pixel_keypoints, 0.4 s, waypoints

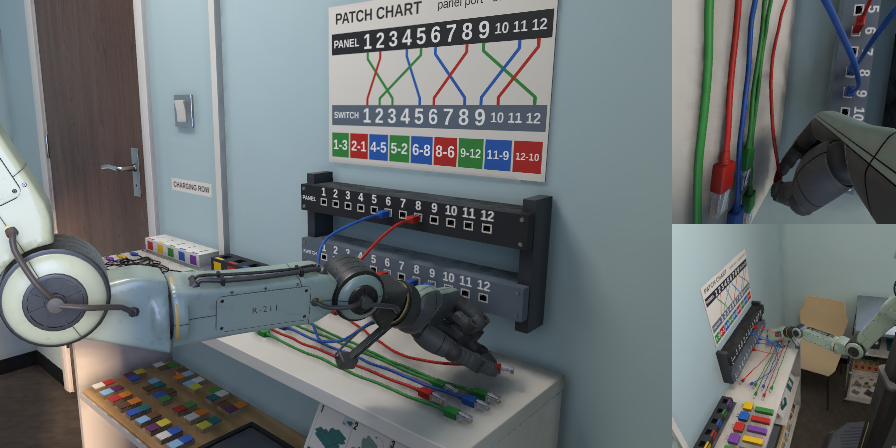R 222 204 855, 80 60 -6, 25 -24 94, 2, tips 18 41 148, 21 71 150, 9 54 76, -14 52 68. Base. Camera 411, 0 -98 -20

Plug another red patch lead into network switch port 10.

R568595477628672514624665510t502511497i502490497m500500501r500500501 B500500500
